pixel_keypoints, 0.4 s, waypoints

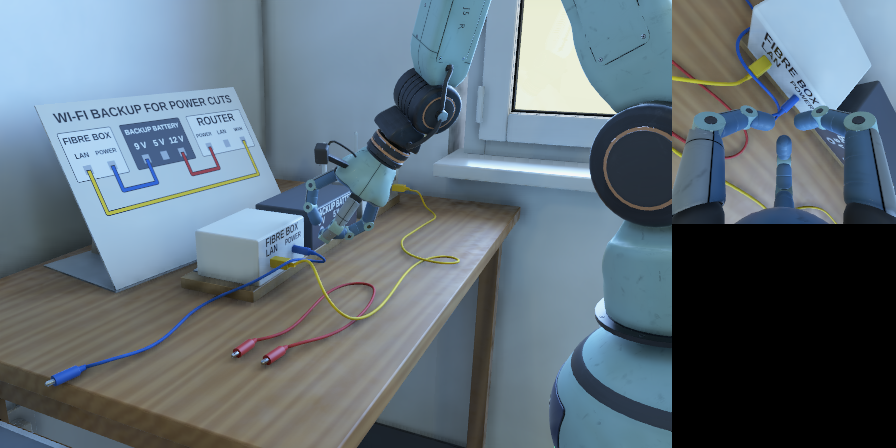R -20 13 934, -58 73 35, 8 -39 92, 24, tips 0 -20 132, 18 11 133, -17 10 133. Base. Camera 1144, 0 -96 -29

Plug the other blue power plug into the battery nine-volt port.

R495419387449542360439518367t500500500i500500500m500500500 B500500500
